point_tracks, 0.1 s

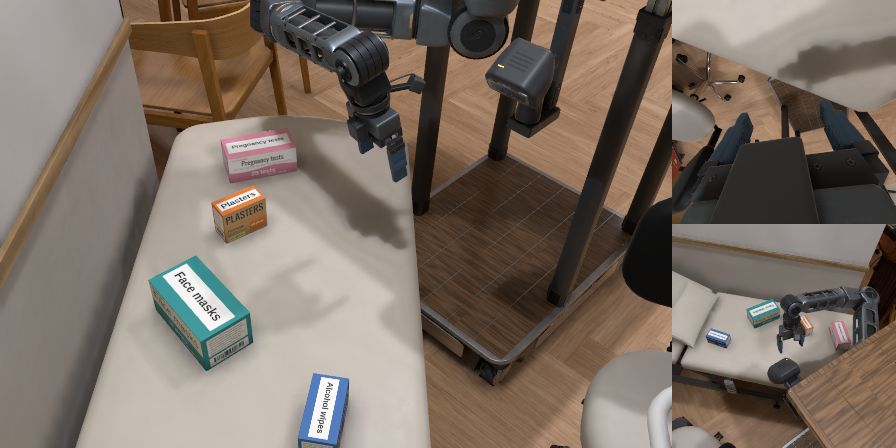R 85 -120 1259, 20 65 74, -55 -55 63, 94. Camera 1004, 1 -73 -68
0: (370.9, 107.7, 1.171)
1: (399.9, 173.7, 1.223)
2: (363.5, 143.2, 1.295)

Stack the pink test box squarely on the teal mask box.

0: (344.4, 103.9, 1.202)
1: (375.3, 167.5, 1.255)
2: (342.9, 137.3, 1.328)
